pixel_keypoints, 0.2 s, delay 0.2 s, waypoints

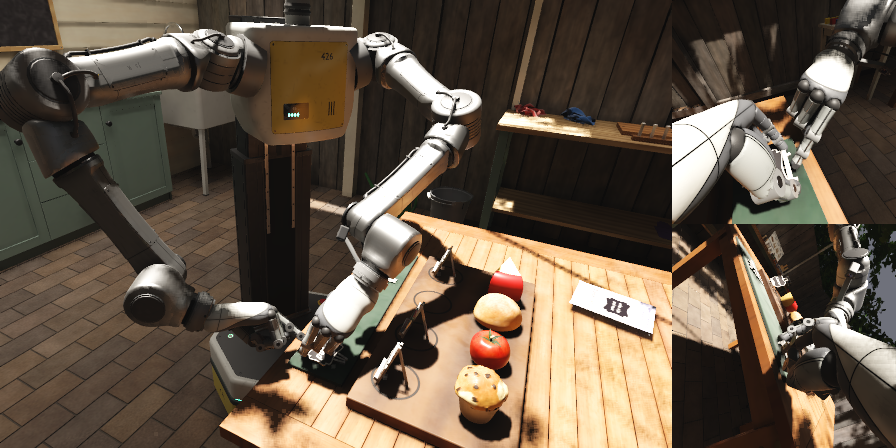R -105 239 727, 46 87 16, 84 -49 23, 0, tips 27 85 103, 31 115 134, 5 43 70, -11 40 64. L -43 212 743, -42 71 56, 42 -40 82, 28, tips 13 -16 134, 16 -75 135, 7 -47 70, -11 -45 62. Base. Camera 1286, 4 -90 -44

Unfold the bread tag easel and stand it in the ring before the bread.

R407617499436708499446698499t500501500i500504498m500500499r500500500 L503598487480652480471669496t501491499i501508499m500498498r500499498 B500500499
